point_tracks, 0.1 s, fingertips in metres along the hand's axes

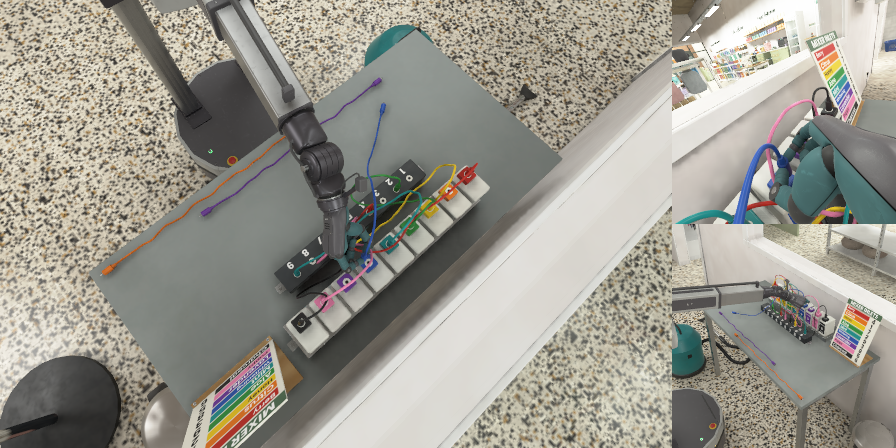R 65 75 779, 69 51 51, -48 85 -20, 0, tips 17 35 105, 19 59 104, 7 32 69, -8 28 64, -17 31 56. Base. Camera 948, 2 -27 -96
0: (326.1, 230.2, 0.717)
1: (367.0, 253.6, 0.781)
2: (362.8, 261.6, 0.777)
3 thumb: (0.017, 0.035, 0.105)
4 index: (0.019, 0.059, 0.104)
5 middle: (0.007, 0.032, 0.069)
6 ring: (-0.008, 0.028, 0.064)
7 little: (-0.017, 0.031, 0.056)
base: (0.000, 0.000, 0.000)

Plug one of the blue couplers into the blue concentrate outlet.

0: (332.3, 234.2, 0.720)
1: (372.8, 256.3, 0.784)
2: (368.5, 264.4, 0.781)
3 thumb: (0.019, 0.044, 0.100)
4 index: (0.021, 0.051, 0.100)
5 middle: (0.007, 0.033, 0.069)
6 ring: (-0.008, 0.028, 0.063)
7 little: (-0.016, 0.031, 0.057)
